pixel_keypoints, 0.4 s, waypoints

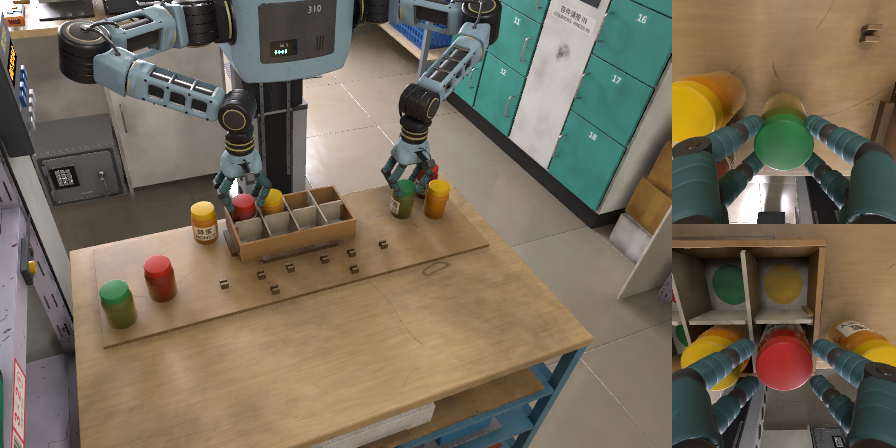R -207 -55 1200, -6 75 66, -93 20 -32, 48, tips 19 -32 130, 19 32 131, -19 32 131, -19 -32 131. L 165 -91 1288, -5 75 66, -93 21 -32, 33, tips 19 24 131, 19 -25 131, -19 -24 131, -19 24 131. Base. Camera 855, 5 -76 -65

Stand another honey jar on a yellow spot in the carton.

R371377464394443468359453465t500496500i500504500m500504500r500496500 L569356477555425480569421476t499483495i500526490m500526490r500476491 B500500500
